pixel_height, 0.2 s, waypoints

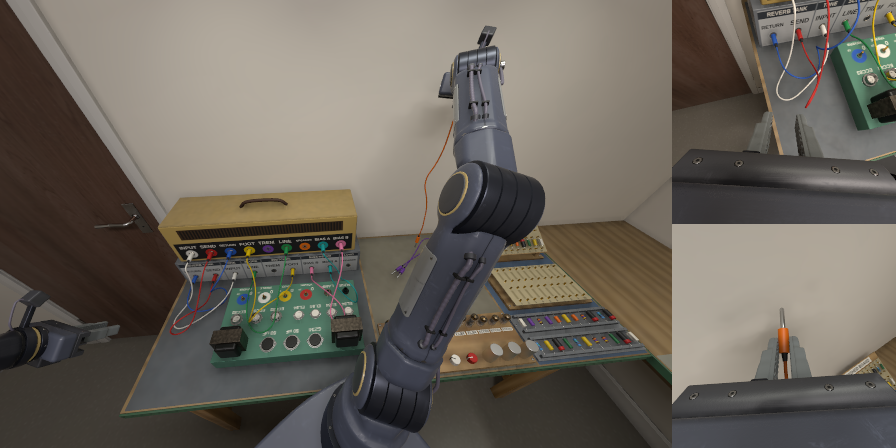R 350 142 709, 38 36 85, 91 0 -41, 13. L -564 555 246, 15 80 59, 97 0 -24, 28. Base. Head -40 41. Camera 760, 0 66 75, 100 0 0

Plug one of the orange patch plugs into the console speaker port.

R460095618500500500488 L105328204
